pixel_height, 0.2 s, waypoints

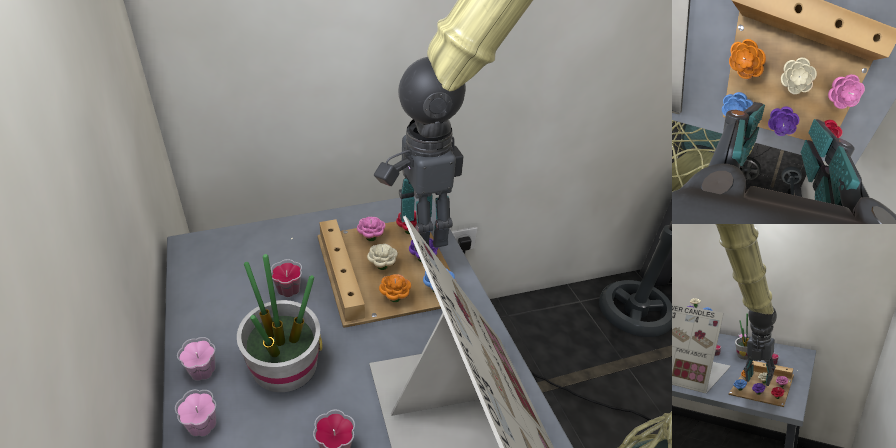R 113 587 676, 1 100 -1, -21 1 98, 60. Camera 671, -3 65 76, 100 4 0

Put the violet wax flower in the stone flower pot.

R424226076501500500500
